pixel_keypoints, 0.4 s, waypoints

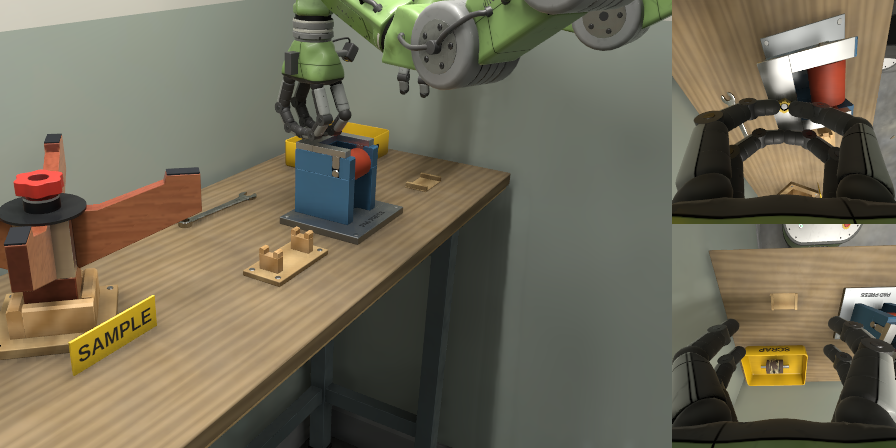R 159 -244 1240, -3 92 39, -51 33 -80, 99, tips 19 -58 146, 18 58 147, -18 57 147, -18 -57 147. L -38 -132 1114, -3 92 39, 69 30 -66, 8, tips 17 12 130, 18 -12 130, -18 -4 129, -18 6 129. Base. Camera 447, 3 -92 -39

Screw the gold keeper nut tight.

R597178500604278499578295502t500499500i500500500m500500500r500500500 L473251514471370513474365512t501481486i500530475m500527476r500473477 B500500500
